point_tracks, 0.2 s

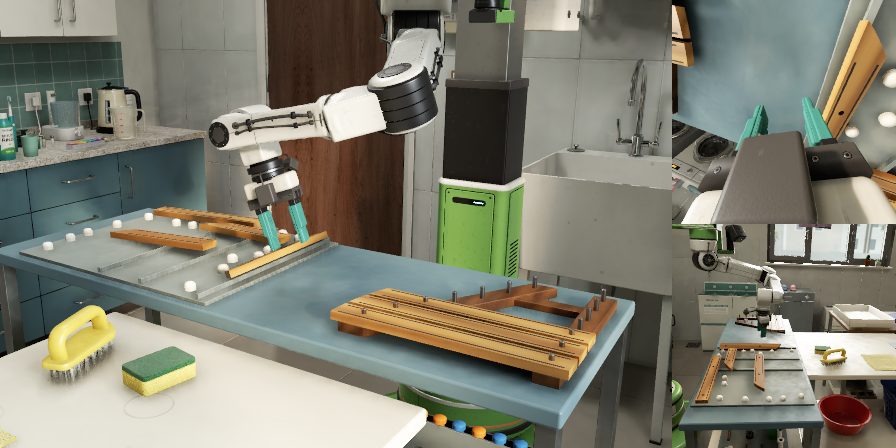R -90 29 1355, 29 95 12, -91 24 33, 51. Base. Camera 470, 0 -96 -27
0: (268.5, 178.2, 1.340)
1: (304.4, 233.9, 1.343)
2: (271.1, 242.6, 1.367)
base: (0.000, 0.000, 0.000)

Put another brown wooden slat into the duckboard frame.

0: (250.0, 174.0, 1.383)
1: (284.0, 228.2, 1.374)
2: (255.1, 236.5, 1.409)
